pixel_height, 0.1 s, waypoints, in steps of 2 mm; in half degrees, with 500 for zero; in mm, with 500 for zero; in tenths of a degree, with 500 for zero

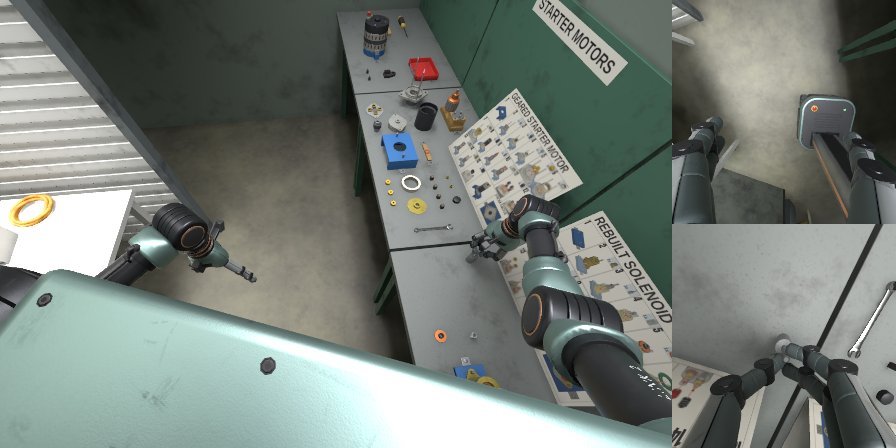R 448 781 357, -8 100 3, -52 -7 85, 0, tips 0 -8 146, 12 10 147, -12 5 146. L -288 681 254, 0 100 0, 97 0 -25, 126, tips 0 75 145, 12 -74 147, -12 -74 147. Base. Camera 1660, 0 86 50, 100 0 0

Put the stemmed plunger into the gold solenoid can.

R483254447501499500501t500504498i500494498m500500500 L223271490500500500500 B500500500
